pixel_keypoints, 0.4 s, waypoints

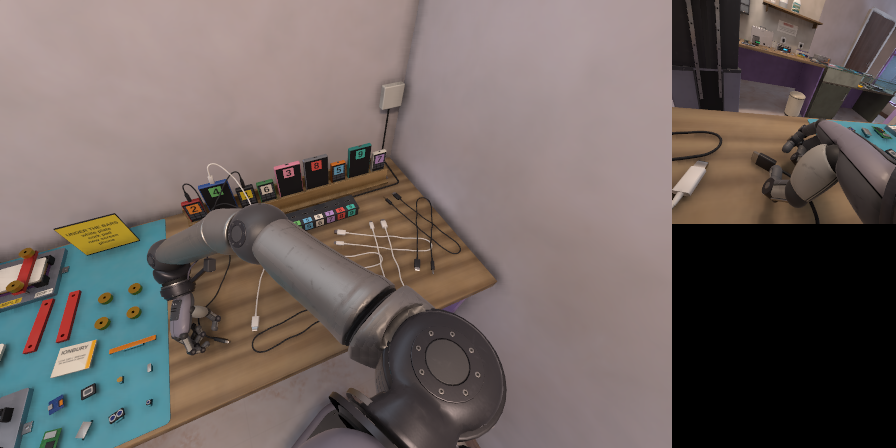R -266 247 593, 54 65 54, -21 72 -66, 12, tips 14 22 90, 14 57 92, 5 37 62, -8 34 55. Base. Head -48 51. Camera 1485, 0 -63 -77

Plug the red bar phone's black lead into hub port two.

R337635527388661527379687521t500499500i500501500m499500500r500500500 B500500500 E501500
